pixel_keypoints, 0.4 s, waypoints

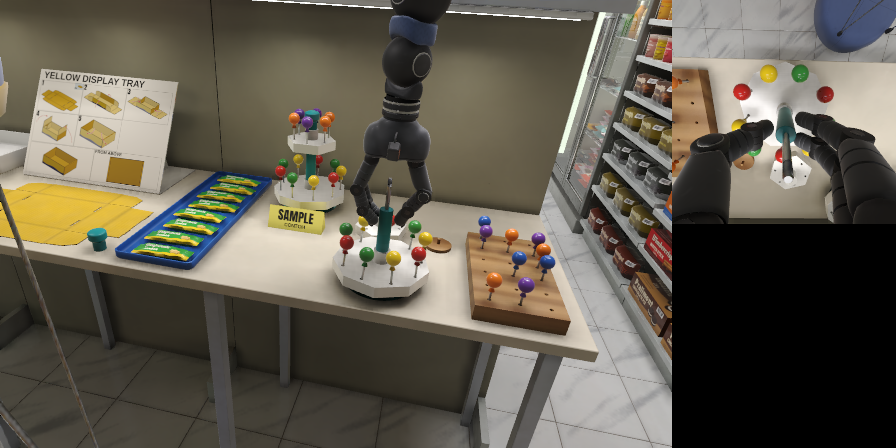R 94 -19 806, -6 88 47, -97 -17 20, 27, tips 0 -25 177, 15 24 178, -15 24 178. Base. Camera 464, 5 -88 -46

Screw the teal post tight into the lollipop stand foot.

R558388502561479521540486483t500501500i500500500m500500500 B500500500
